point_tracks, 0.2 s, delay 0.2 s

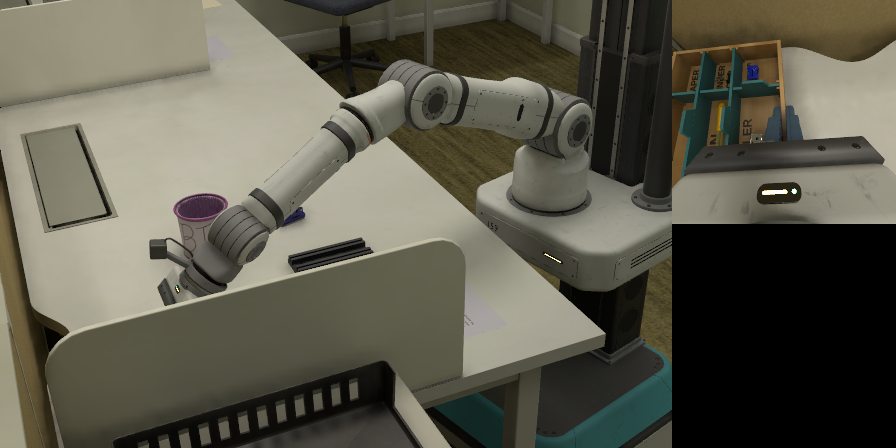R -281 188 1374, -62 77 15, -37 -45 81, 6. Base. Camera 870, -5 -86 -50
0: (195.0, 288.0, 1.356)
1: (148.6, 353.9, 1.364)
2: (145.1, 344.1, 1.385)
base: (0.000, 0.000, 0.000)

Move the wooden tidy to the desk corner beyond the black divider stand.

0: (196.4, 292.0, 1.360)
1: (150.7, 360.0, 1.362)
2: (145.5, 345.7, 1.393)
